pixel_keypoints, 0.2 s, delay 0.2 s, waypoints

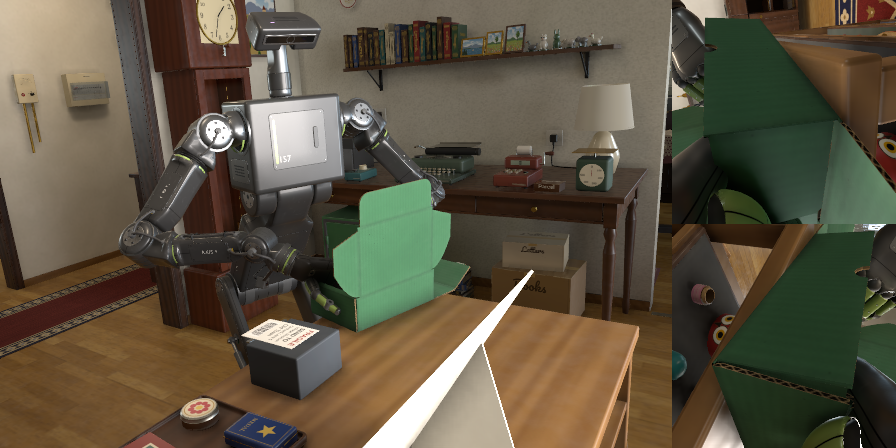R 12 176 1149, 48 70 -53, 82 -15 55, 16, tips 12 32 122, 21 65 125, 3 62 125, -12 57 121, -27 60 109. L 182 131 1275, 55 67 -51, 79 -20 58, 0, tips 14 -39 124, 21 -51 126, 4 -51 123, -13 -51 122, -28 -48 109. Base. Camera 490, -7 -97 -25

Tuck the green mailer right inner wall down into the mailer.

R478575502496644500513637503t498483499i500480493m501491496r500496499l500500500 L547535503581587503575590504t506464481i497522489m500507496r501505498l501501500 B500500501
